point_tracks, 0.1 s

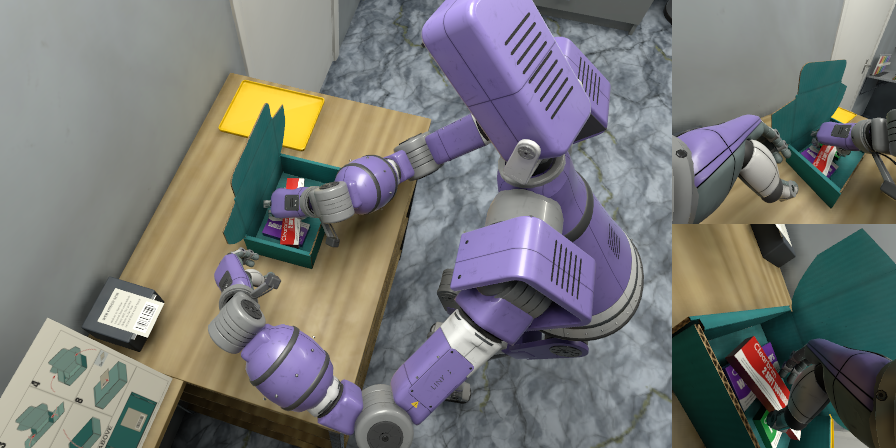R -103 -36 1259, 3 -3 100, -100 -2 3, 50, tips 15 14 125, 24 79 126, 6 79 125, -10 41 65. L -149 87 1060, 40 0 92, 75 58 -33, 34, tips 15 -22 125, 24 -71 126, 6 -71 125, -10 -40 66. Base. Camera 1994, -2 -47 -88
0: (284.8, 207.7, 1.139)
1: (306.0, 207.9, 1.258)
2: (276.1, 207.3, 1.260)
3: (0.015, 0.014, 0.125)
4: (0.024, 0.079, 0.126)
5: (0.006, 0.079, 0.125)
6: (-0.010, 0.041, 0.065)
10: (223.4, 272.0, 0.950)
11: (269.0, 275.4, 1.051)
12: (249.7, 258.8, 1.069)
13: (0.015, -0.022, 0.125)
14: (0.024, -0.071, 0.126)
15: (0.006, -0.071, 0.125)
16: (-0.010, -0.040, 0.066)
base: (0.000, 0.000, 0.000)

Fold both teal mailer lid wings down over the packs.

0: (284.8, 205.4, 1.131)
1: (306.1, 205.9, 1.250)
2: (276.1, 205.2, 1.252)
3: (0.016, 0.014, 0.125)
4: (0.024, 0.080, 0.126)
5: (0.006, 0.078, 0.125)
6: (-0.010, 0.041, 0.066)
10: (223.4, 272.0, 0.950)
11: (269.0, 275.4, 1.051)
12: (249.8, 258.9, 1.069)
13: (0.015, -0.023, 0.125)
15: (0.006, -0.072, 0.125)
16: (-0.010, -0.040, 0.067)
